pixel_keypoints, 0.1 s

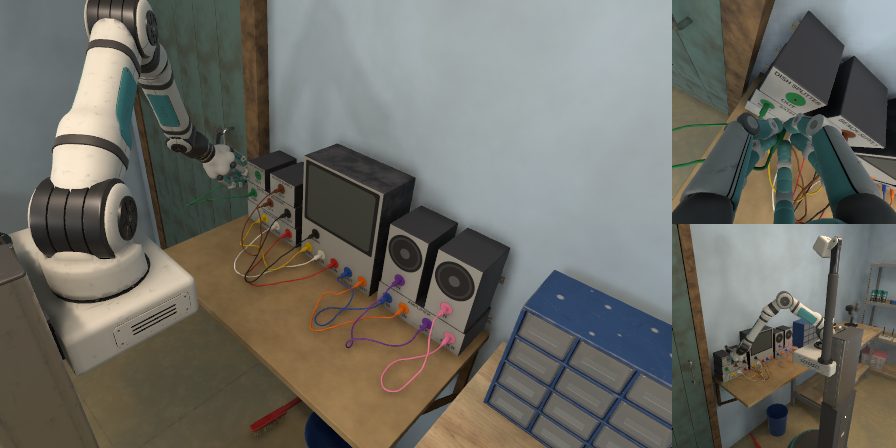R -295 -148 1358, 46 33 83, 51 66 -55, 17, tips 0 -16 146, 15 -5 147, 9 13 147, -10 14 147, -16 -6 147. Base. Camera 853, 7 -83 -55

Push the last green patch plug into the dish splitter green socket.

R386400511409422509412429513t500501499i500500500m500500500r496478490l510519490 B500500500
